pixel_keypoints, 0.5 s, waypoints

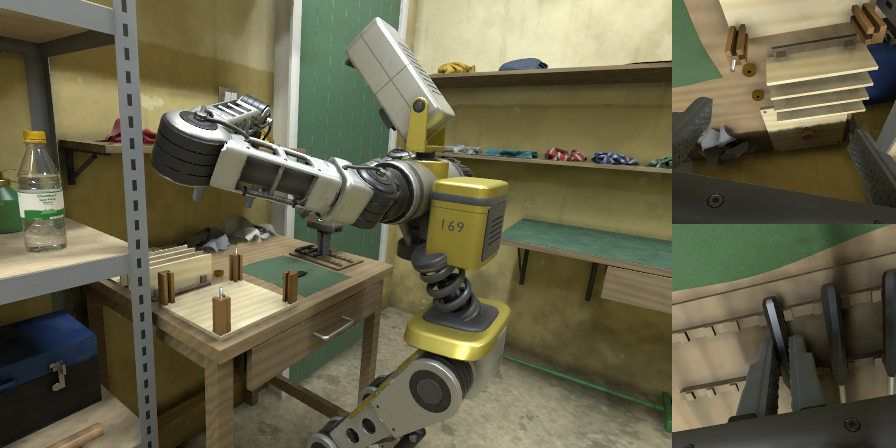R -41 88 1221, -6 97 22, -77 -18 61, 10. L -255 -57 864, -40 80 44, -81 -9 -58, 110. Base. Camera 1182, 6 -97 -22

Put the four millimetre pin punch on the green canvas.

R486470484487526487483524482 B500500500
